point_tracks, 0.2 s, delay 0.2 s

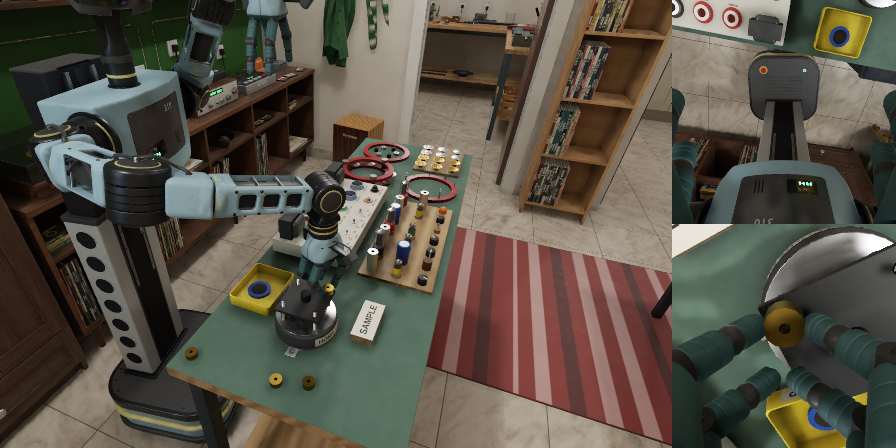R -30 126 842, -3 83 56, -71 38 -60, 19, tips 18 -17 131, 19 18 131, -19 9 128, -19 -10 128. L -134 -337 800, -3 83 56, -19 54 -82, 112, tips 19 66 131, 19 -66 131, -19 -66 131, -19 66 131. Base. Camera 680, 3 -83 -56
0: (321.8, 236.4, 0.775)
1: (327.9, 277.0, 0.854)
2: (314.7, 285.4, 0.830)
3: (0.018, -0.017, 0.131)
4: (0.019, 0.018, 0.131)
5: (-0.019, 0.009, 0.128)
6: (-0.019, -0.010, 0.128)
10: (266.0, -7.3, 0.733)
11: (258.9, 67.0, 0.746)
12: (280.0, 54.1, 0.854)
13: (0.019, 0.066, 0.131)
14: (0.019, -0.066, 0.131)
15: (-0.019, -0.066, 0.131)
16: (-0.019, 0.066, 0.131)
base: (0.000, 0.000, 0.000)

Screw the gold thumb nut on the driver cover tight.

0: (324.5, 235.7, 0.778)
1: (328.4, 278.8, 0.850)
2: (319.0, 281.8, 0.841)
3: (0.018, -0.001, 0.123)
4: (0.019, -0.009, 0.117)
5: (-0.019, -0.009, 0.118)
6: (-0.019, 0.008, 0.119)
10: (265.9, -7.3, 0.733)
11: (258.9, 67.0, 0.746)
12: (280.0, 54.1, 0.854)
